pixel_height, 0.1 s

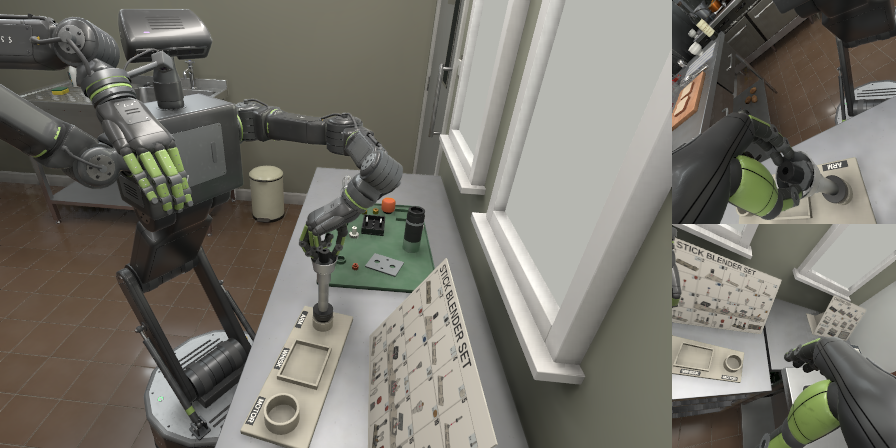R -264 279 563, 0 100 0, 78 0 -63, 96, tips 15 -12 123, 21 106 124, 4 106 125, -13 107 122, -28 104 102. L -8 491 711, 0 100 1, 100 -1 5, 29, tips 15 -25 125, 24 -69 126, 6 -69 125, -10 -41 64, -21 -38 58. Base. Camera 721, 2 51 86, 100 -3 0

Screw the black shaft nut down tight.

R162187443500500500500 L324250231500449500501t500500500i500500500m500499500r500500502l500499501 B500500500
